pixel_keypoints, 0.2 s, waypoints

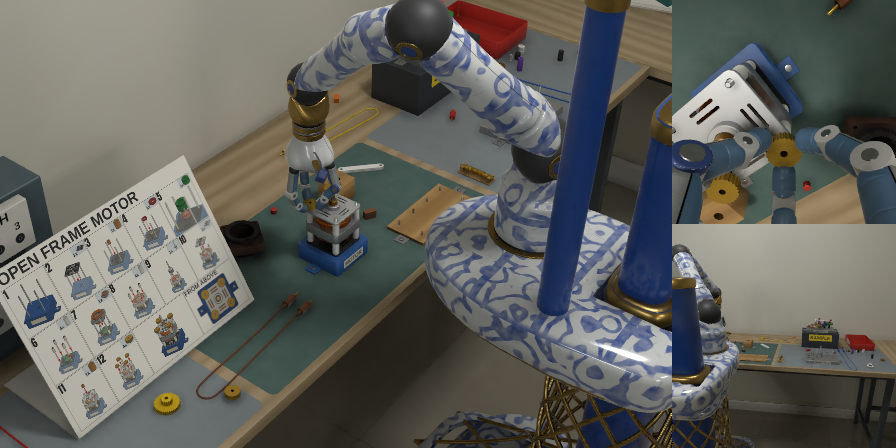R -49 -43 1885, 0 80 60, -97 -15 20, 21, tips 0 -19 147, 16 9 147, -17 10 147. Base. Camera 1257, 0 -79 -61

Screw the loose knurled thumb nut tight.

R472385500479467501468463500t500513493i484491490m517490490 B500500500
